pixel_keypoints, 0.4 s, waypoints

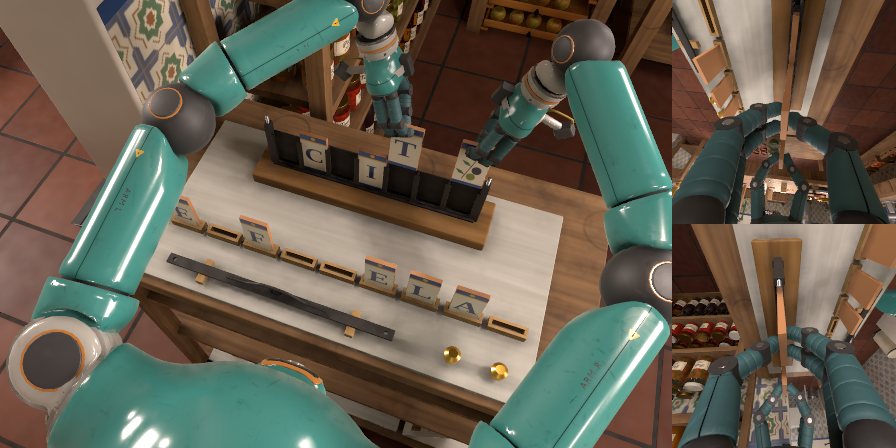R 233 -123 866, -32 41 86, -32 80 -50, 2, tips 0 -11 145, 12 8 146, -12 8 146. L 112 -164 887, 32 63 70, 35 -77 53, 2, tips 0 11 145, 12 -8 147, -12 -9 147. Base. Camera 941, -2 -50 -86

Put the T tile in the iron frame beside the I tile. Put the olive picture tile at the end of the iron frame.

R684334521641392517638403520t500520490i500485493m500486493 L546275519567358516564368519t500481489i500517492m500516493 B500500500
